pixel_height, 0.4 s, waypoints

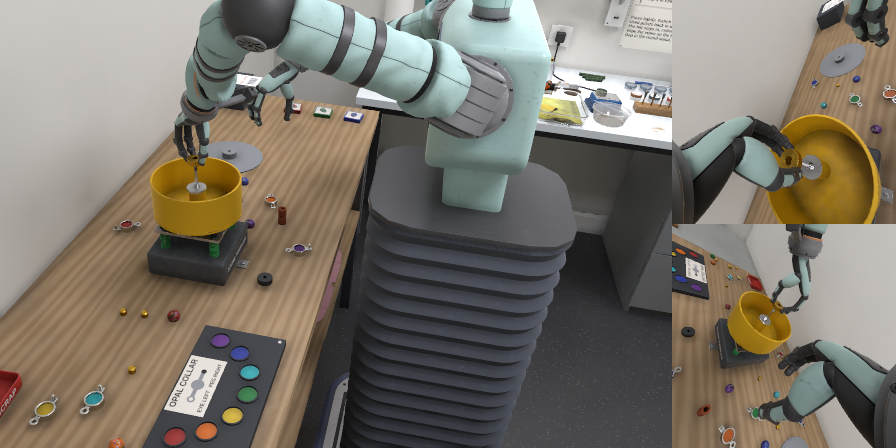R -90 568 1201, 0 100 0, -91 0 -42, 50, tips 13 8 105, 20 71 105, 5 70 105. L -220 584 1042, 9 99 -8, 73 -12 -67, 22, tips 13 -23 104, 20 -57 105, 5 -58 105. Base. Camera 822, 4 57 82, 100 -7 0

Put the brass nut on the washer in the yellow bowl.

R272117253500500500499t500500500i500500500m500500500 L195159230500500500485t502485496i499507498m500508497 B500500500
